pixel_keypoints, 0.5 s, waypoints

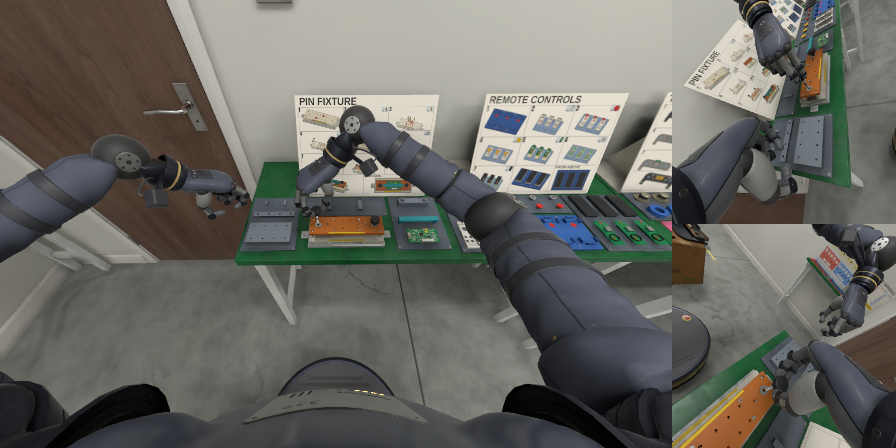R -50 -39 575, 0 62 79, -94 28 -22, 17, tips 15 30 124, 24 62 125, 6 63 125, -10 43 56, -22 42 51. L -262 -30 559, 0 61 79, -81 46 -35, 11, tips 18 -28 106, 17 -66 108, 7 -43 74, -10 -40 66, -21 -39 59. Base. Head 0 52. Camera 1347, 0 -62 -79

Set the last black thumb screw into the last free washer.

R477424508484477504476481510t501519494i499491497m499489496r500500500l501500500 L373424501388486498403475503t500500500i500500500m500500500r500500500l500500500 B500500500 E499500
